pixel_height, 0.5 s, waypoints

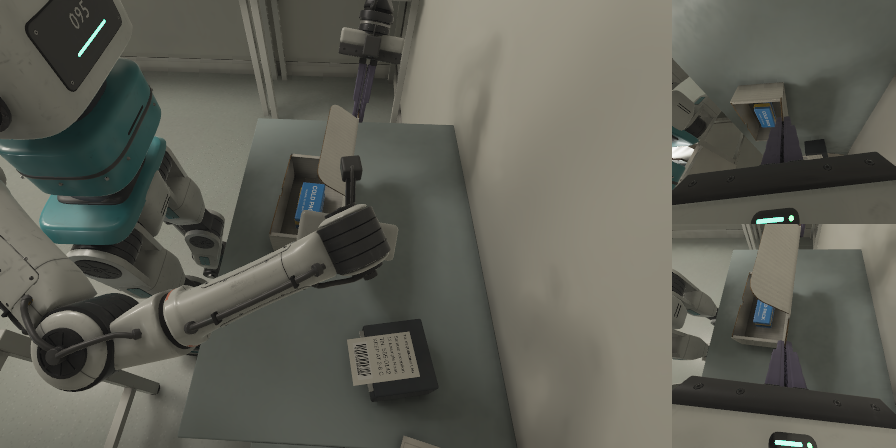R 12 523 321, -3 83 55, 99 12 -12, 2. L 50 521 625, -17 83 -53, 99 12 -12, 2. Base. Camera 703, 0 84 54, 100 0 0

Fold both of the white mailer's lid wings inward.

R338228182495537510498 L354115183507464508498 B500500500
